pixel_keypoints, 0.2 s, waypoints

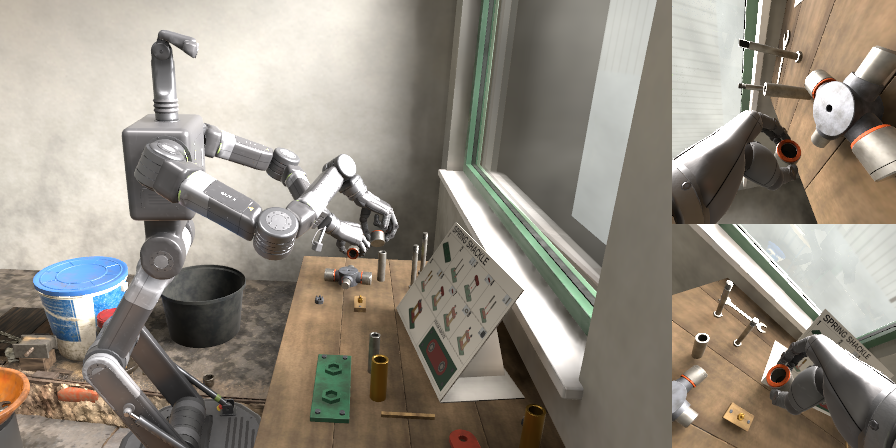R 117 33 1525, 3 96 28, 100 -3 2, 34, tips 15 21 124, 23 70 125, 6 71 125, -10 42 56, -22 42 51. L 56 91 1779, 11 55 83, -99 -3 15, 34, tips 15 -22 124, 23 -71 125, 6 -71 125, -10 -43 56, -22 -42 51. Base. Camera 739, 3 -94 -33

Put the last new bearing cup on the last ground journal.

R540454500534517500547516500t502522494i499489498m500489496r499500500l501499501 L512521500510547500521548502t502478494i499512497m499510497r500500500l501500500
